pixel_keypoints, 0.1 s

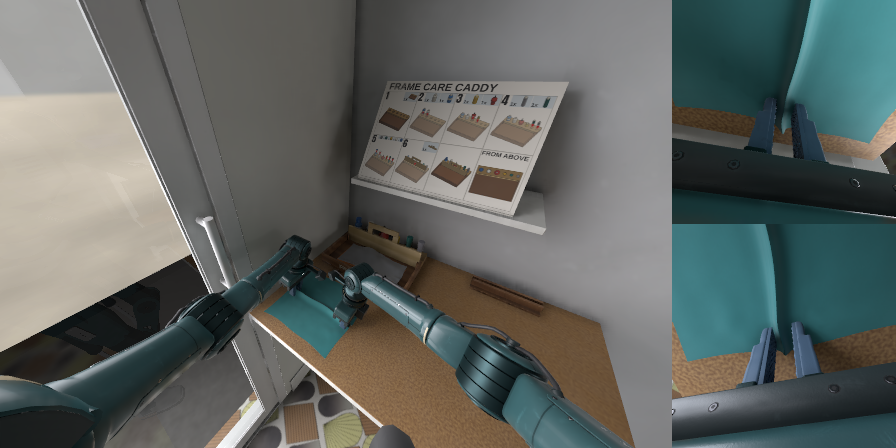R 30 293 676, -14 78 61, 57 -44 69, 18. L -140 228 777, -15 77 63, -58 45 -68, 18. Base. Head 12 33. Camera 628, 0 -84 -54

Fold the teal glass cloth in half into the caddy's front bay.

R516610505506649508511639499 L460565504456602508462594499 B500500500
